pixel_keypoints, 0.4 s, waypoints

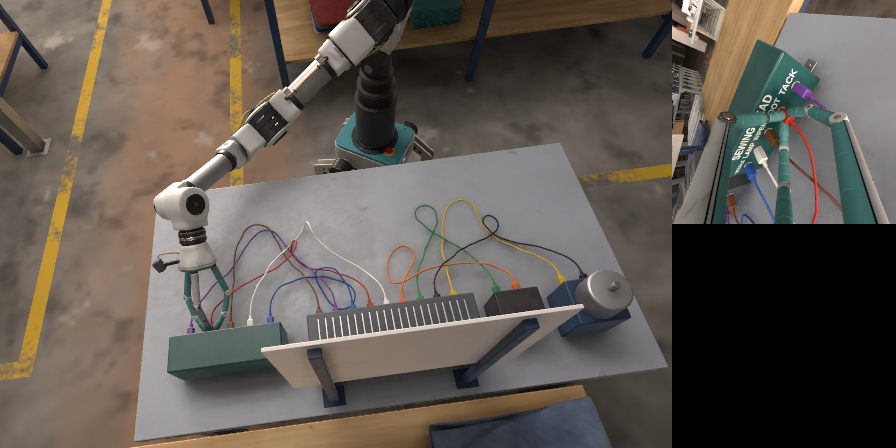R -294 242 1009, 13 98 15, -3 -15 99, 6, tips 0 -4 196, 11 6 199, -11 6 199. Base. Camera 1039, -6 -49 -87

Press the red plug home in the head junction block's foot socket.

R365579503371659490377647513t500513495i468485484m532486485 B500500500
